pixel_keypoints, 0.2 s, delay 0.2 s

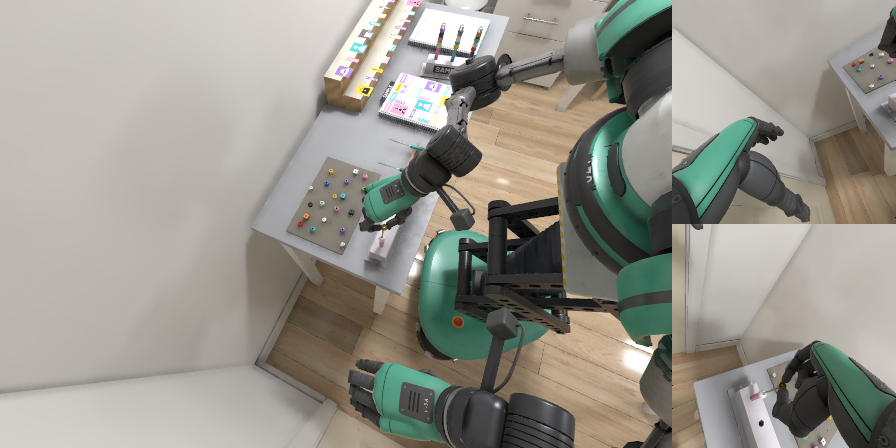R 97 6 621, 9 40 91, -97 24 0, 2, tips 18 34 106, 18 57 108, 7 45 66, -10 41 59, -22 41 54. L 93 236 458, 10 39 92, 97 16 -17, 96, tips 15 12 123, 21 -106 124, 4 -106 125, -13 -107 122, -28 -104 102. Base. Camera 1537, -10 -39 -92

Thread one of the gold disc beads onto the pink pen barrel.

R548465506549503505541506505t500501499i501496498m500500500r500500500l500500500 L568740500 B500500500
